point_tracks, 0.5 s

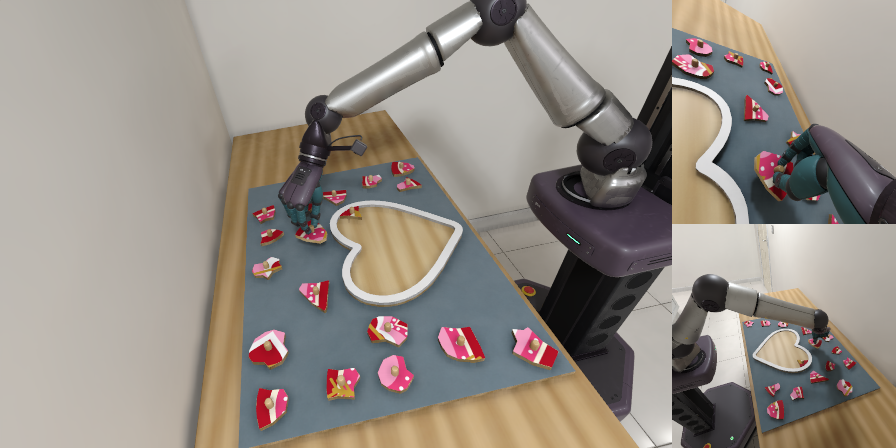R -56 4 764, 11 76 65, -57 58 -58, 0, tips 15 35 124, 16 58 126, 7 43 68, -10 40 60, -21 39 54. Base. Camera 561, -11 -76 -64
0: (300.4, 179.4, 0.687)
1: (312.5, 222.2, 0.770)
2: (306.8, 227.5, 0.758)
3: (0.015, 0.035, 0.124)
4: (0.016, 0.058, 0.126)
5: (0.007, 0.043, 0.068)
6: (-0.010, 0.040, 0.060)
7: (-0.021, 0.039, 0.054)
base: (0.000, 0.000, 0.000)

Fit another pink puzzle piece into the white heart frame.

0: (333.4, 164.4, 0.712)
1: (339.6, 207.7, 0.795)
2: (339.4, 213.1, 0.780)
3: (0.016, 0.045, 0.122)
4: (0.017, 0.048, 0.123)
5: (0.007, 0.044, 0.065)
6: (-0.010, 0.041, 0.058)
7: (-0.021, 0.041, 0.052)
